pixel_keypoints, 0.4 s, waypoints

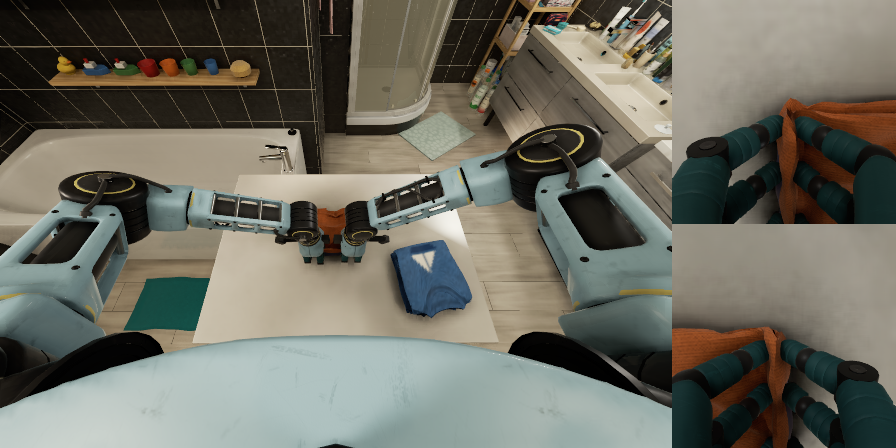R 40 85 683, -6 42 91, 0 91 -42, 3, tips 18 -16 130, 19 4 131, -19 4 132, -19 -14 131. L -60 86 683, 5 42 91, -1 -91 42, 3, tips 18 13 130, 19 -6 131, -19 -7 128, -19 12 128. Base. Head 0 60. Camera 657, 0 -50 -87

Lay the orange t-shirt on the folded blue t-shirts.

R521448353514484372514490375t500529484i500462467m500459464r500543469 L467448350476484370476491374t500472483i500540466m500532476r500467477 B500500500
